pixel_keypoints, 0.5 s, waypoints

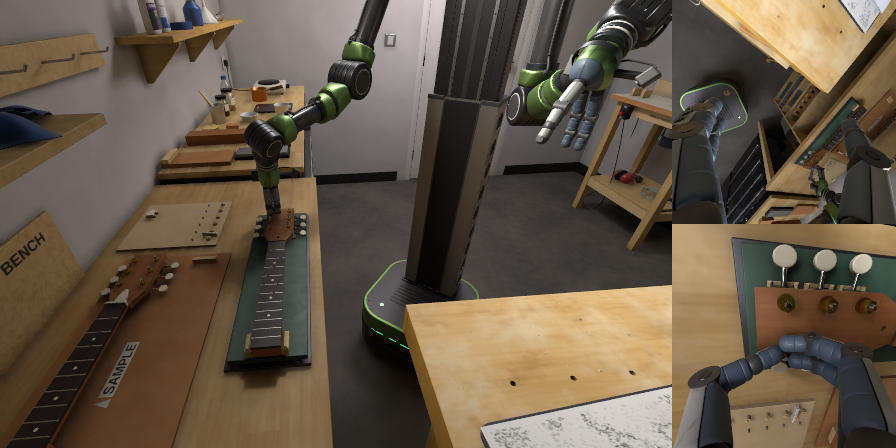R -182 -33 965, 5 90 43, 22 41 -89, 0, tips 0 -9 129, 12 4 128, -12 11 131. L 400 -152 588, -22 89 40, -78 8 -62, 126, tips 0 75 145, 12 -74 147, -12 -74 147. Base. Camera 557, -2 -83 -56

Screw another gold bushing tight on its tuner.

R436426485439483491433484499t500505497i500500500m500492496 L757263500706366500735376500 B500500500
